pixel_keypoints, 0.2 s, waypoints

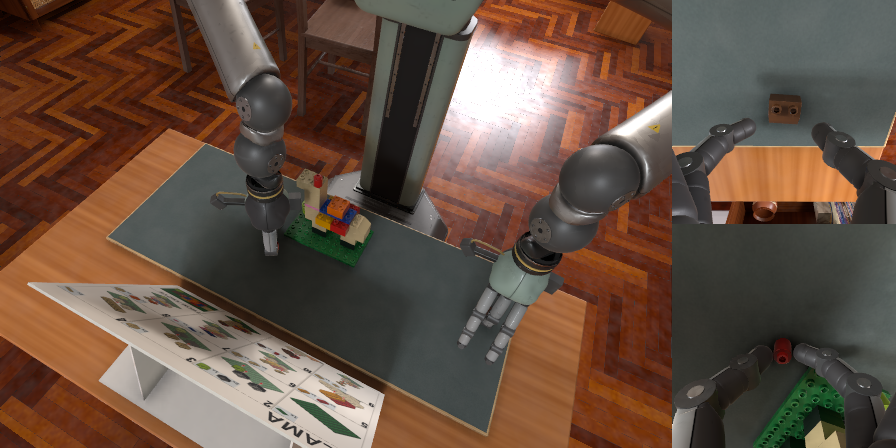R -123 32 781, -4 60 80, -8 -80 59, 17, tips 0 -19 145, 23 103 129, 0 16 147, -23 103 129. L 273 137 692, -5 60 80, 52 -67 53, 46, tips 0 32 145, 23 -101 130, 0 -31 147, -23 -102 129. Base. Camera 688, 5 -59 -80

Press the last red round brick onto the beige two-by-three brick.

R431464499437529506437517493t500504500i500500500m500494500r500500500 L685564500661593502650641498t500500500i500498498m500500500r500501501 B500500500
